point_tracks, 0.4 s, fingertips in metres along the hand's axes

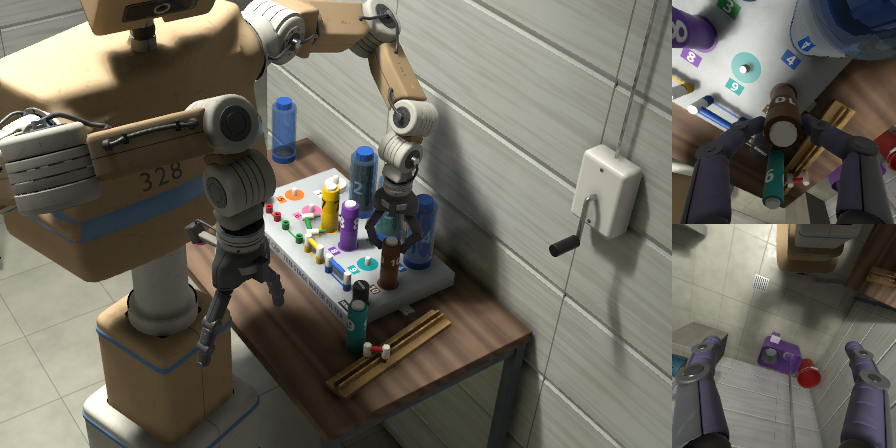R -124 137 1297, -4 79 61, 61 -47 64, 126, tips 0 -74 146, 0 74 147. L 117 46 2027, -4 79 61, 96 19 -19, 31, tips 0 23 144, 0 -24 144. Base. Camera 1410, 4 -79 -61
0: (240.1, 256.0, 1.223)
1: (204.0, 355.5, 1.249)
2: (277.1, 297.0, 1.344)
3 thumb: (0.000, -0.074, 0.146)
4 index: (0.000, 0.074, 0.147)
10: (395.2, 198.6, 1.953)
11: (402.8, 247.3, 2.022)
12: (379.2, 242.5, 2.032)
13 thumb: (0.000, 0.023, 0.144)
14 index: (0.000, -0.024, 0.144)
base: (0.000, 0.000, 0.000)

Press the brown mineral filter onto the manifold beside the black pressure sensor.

0: (239.6, 256.3, 1.223)
1: (203.6, 355.8, 1.249)
2: (276.7, 297.2, 1.343)
10: (394.5, 198.5, 1.953)
11: (400.0, 246.8, 2.022)
12: (380.6, 242.9, 2.030)
13 thumb: (0.000, 0.024, 0.144)
14 index: (0.000, -0.025, 0.145)
